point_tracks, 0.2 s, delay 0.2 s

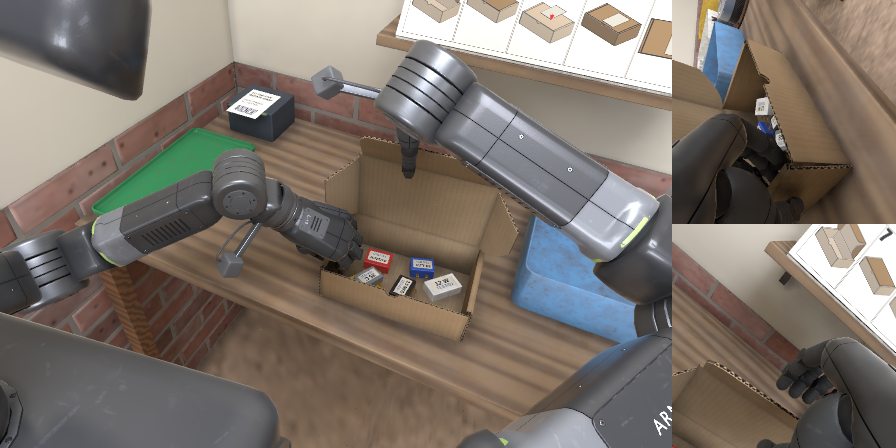R 108 -98 640, 5 54 84, 32 -80 50, 48, tips 15 15 124, 21 78 125, 4 78 125, -12 79 122, -28 82 109. L -8 56 764, 12 34 93, -94 -26 21, 15, tips 14 -31 125, 21 -61 126, 4 -62 125, -13 -61 122, -28 -59 109. Base. Camera 614, 4 -74 -68
0: (424.4, 80.4, 0.540)
1: (408.2, 169.4, 0.623)
2: (420.1, 132.9, 0.658)
3: (0.015, 0.015, 0.124)
4: (0.021, 0.078, 0.125)
5: (0.004, 0.078, 0.125)
6: (-0.012, 0.079, 0.122)
7: (-0.028, 0.082, 0.109)
10: (319.2, 233.7, 0.652)
11: (320.1, 254.3, 0.768)
12: (340.5, 260.3, 0.761)
13: (0.014, -0.031, 0.125)
14: (0.021, -0.061, 0.126)
15: (0.004, -0.062, 0.125)
16: (-0.013, -0.061, 0.122)
17: (-0.028, -0.059, 0.109)
base: (0.000, 0.000, 0.000)

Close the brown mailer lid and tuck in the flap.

0: (508.1, 36.8, 0.493)
1: (469.6, 139.3, 0.575)
2: (473.9, 101.4, 0.613)
4: (0.021, 0.079, 0.125)
5: (0.004, 0.079, 0.125)
7: (-0.027, 0.082, 0.109)
10: (309.4, 208.5, 0.608)
11: (307.6, 236.3, 0.723)
12: (338.5, 243.0, 0.713)
13: (0.015, -0.023, 0.125)
14: (0.021, -0.071, 0.126)
15: (0.004, -0.070, 0.125)
16: (-0.013, -0.071, 0.122)
17: (-0.028, -0.073, 0.109)
